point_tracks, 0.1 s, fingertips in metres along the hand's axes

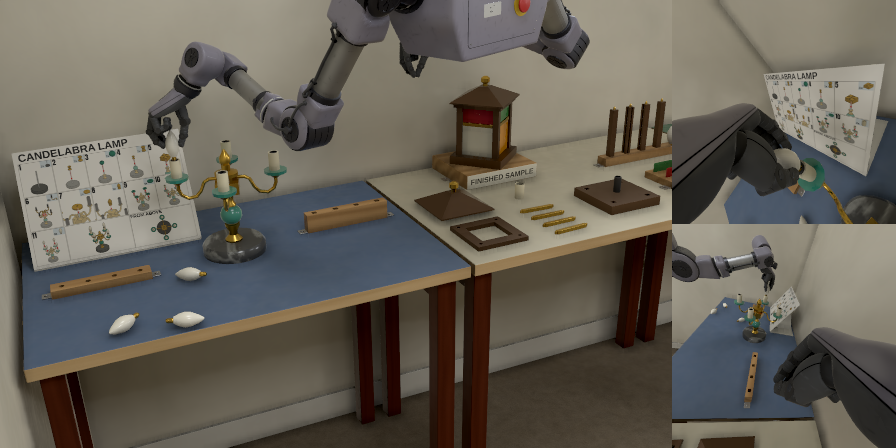R 209 -402 2037, 0 100 8, -100 0 1, 0, tips 15 41 124, 21 52 125, 5 49 125, -12 41 60, -27 39 55. L -392 -197 1841, 5 92 39, 99 0 -14, 25, tips 16 -26 124, 22 -66 125, 5 -67 124, -12 -41 58, -27 -39 53. Base. Camera 831, -5 -92 -40
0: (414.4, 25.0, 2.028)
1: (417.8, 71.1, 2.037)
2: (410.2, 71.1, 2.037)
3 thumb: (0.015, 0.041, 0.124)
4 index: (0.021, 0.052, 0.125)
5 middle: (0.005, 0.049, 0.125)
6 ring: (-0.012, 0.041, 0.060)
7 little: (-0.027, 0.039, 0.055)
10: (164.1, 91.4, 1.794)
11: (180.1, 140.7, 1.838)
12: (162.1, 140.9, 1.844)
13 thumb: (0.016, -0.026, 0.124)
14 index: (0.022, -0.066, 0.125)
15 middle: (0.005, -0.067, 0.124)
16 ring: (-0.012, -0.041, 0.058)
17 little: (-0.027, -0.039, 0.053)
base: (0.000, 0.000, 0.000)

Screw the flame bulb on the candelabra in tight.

0: (414.3, 25.2, 2.027)
1: (417.6, 71.3, 2.037)
2: (410.1, 71.3, 2.037)
3 thumb: (0.016, 0.045, 0.123)
4 index: (0.021, 0.049, 0.124)
5 middle: (0.005, 0.049, 0.124)
6 ring: (-0.011, 0.041, 0.060)
10: (163.8, 91.6, 1.792)
11: (175.2, 141.9, 1.831)
12: (166.4, 140.2, 1.848)
13 thumb: (0.016, -0.040, 0.120)
14 index: (0.022, -0.060, 0.123)
15 middle: (0.005, -0.062, 0.122)
16 ring: (-0.011, -0.041, 0.057)
17 little: (-0.027, -0.040, 0.051)
